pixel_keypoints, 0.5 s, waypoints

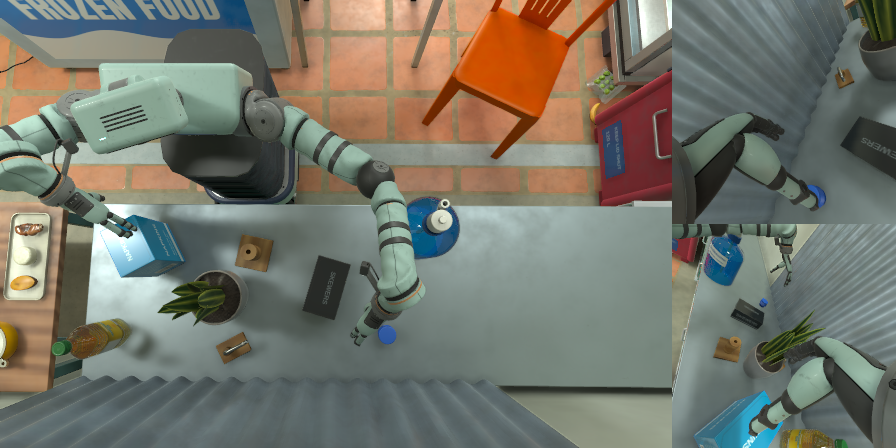R -475 -21 856, 1 11 99, 71 70 -9, 81, tips 13 -10 103, 18 89 104, 4 90 105. L 68 220 927, 1 12 99, 49 -86 10, 81, tips 12 9 104, 18 -88 104, 4 -89 106. Base. Camera 1941, -1 -12 -99

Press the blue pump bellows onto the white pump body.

R245471501t500500500m500500500 L544664567538622559539684558t500500500i500500501m500500500 B500500500
